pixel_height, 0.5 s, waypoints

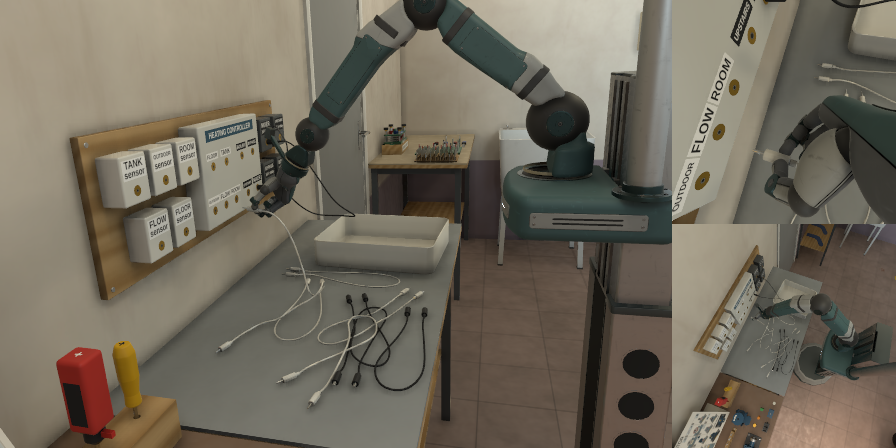R -213 323 1217, -77 53 -35, 15 68 71, 1, tips 18 34 106, 19 56 108, 7 45 63. Base. Camera 566, -2 28 96, 100 5 0

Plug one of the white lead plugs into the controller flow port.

R241212242499501500499t501507497i501493497m500500500 B500500500
